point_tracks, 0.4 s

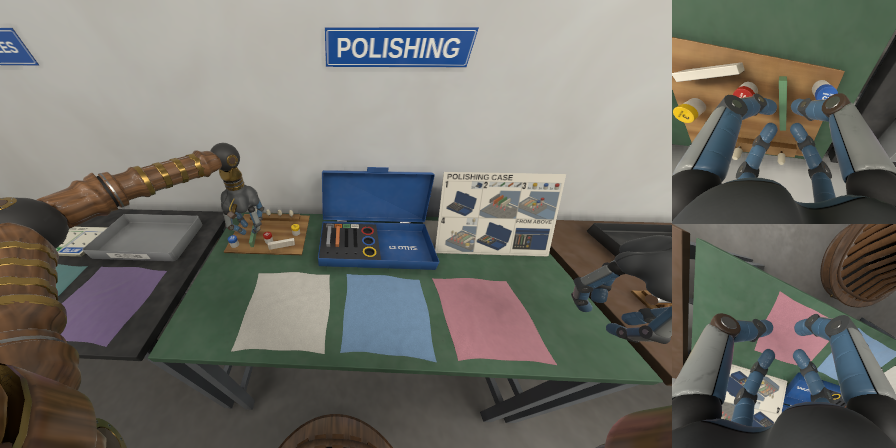R 541 172 443, 0 75 66, -93 -25 28, 50, tips 0 -35 179, 34 0 179, 0 34 179, -34 0 179. L -334 9 862, 0 75 66, -60 53 -60, 36, tips 0 28 179, 28 -1 179, 1 -28 179, -28 0 179. Base. Camera 1502, 0 -75 -66
0: (667.9, 273.5, 0.364)
1: (631.2, 316.4, 0.434)
2: (586.5, 303.7, 0.453)
3: (0.000, -0.035, 0.179)
4: (0.034, 0.000, 0.179)
5: (0.000, 0.034, 0.179)
6: (-0.034, 0.000, 0.179)
10: (239.5, 200.0, 0.783)
11: (242.1, 229.4, 0.846)
12: (254.3, 221.6, 0.879)
13: (0.000, 0.028, 0.179)
14: (0.028, -0.001, 0.179)
15: (0.001, -0.028, 0.179)
16: (-0.028, 0.000, 0.179)
base: (0.000, 0.000, 0.000)

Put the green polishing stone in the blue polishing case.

0: (667.9, 273.5, 0.364)
1: (631.3, 316.4, 0.433)
2: (586.4, 303.7, 0.453)
10: (240.7, 203.0, 0.793)
11: (243.2, 231.9, 0.855)
12: (255.3, 224.0, 0.889)
14: (0.027, -0.001, 0.179)
15: (0.001, -0.027, 0.178)
